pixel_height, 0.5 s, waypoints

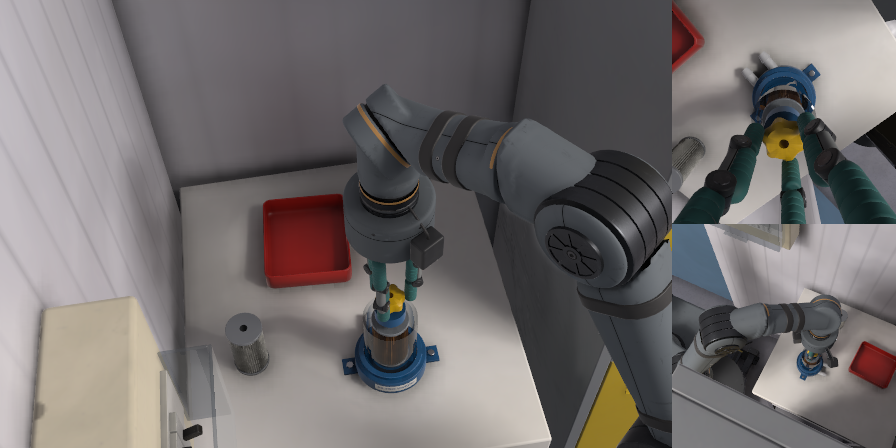R 18 915 585, 0 100 0, 99 0 17, 36. Camera 1089, -4 79 61, 100 5 0

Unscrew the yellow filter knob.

R389294174500500500510
